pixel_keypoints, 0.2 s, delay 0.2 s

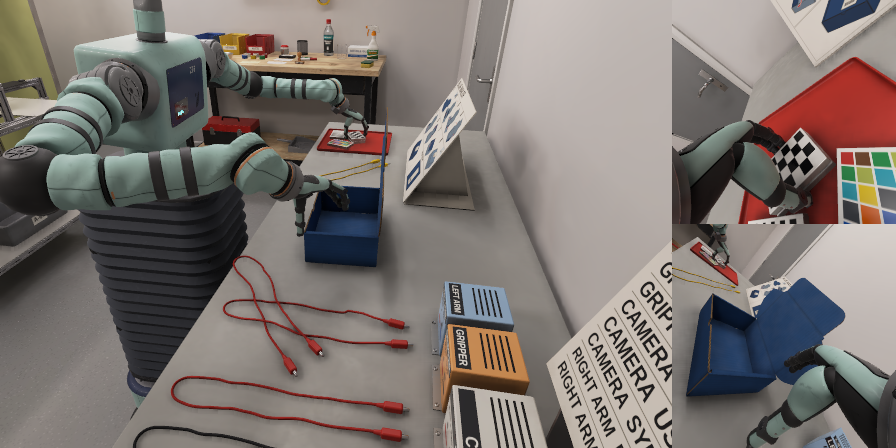R -27 -13 777, 19 75 63, 76 -52 39, 81, tips 13 -11 103, 17 89 104, 4 90 105. L 75 -339 1599, 1 86 51, -97 14 -21, 57, tips 12 -4 104, 18 -73 105, 3 -74 106. Base. Camera 532, 1 -86 -50

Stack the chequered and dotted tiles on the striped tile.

R469408500t500500500i500500500m500500500 L519323501508371500529367502t500497500i500502500m500501500
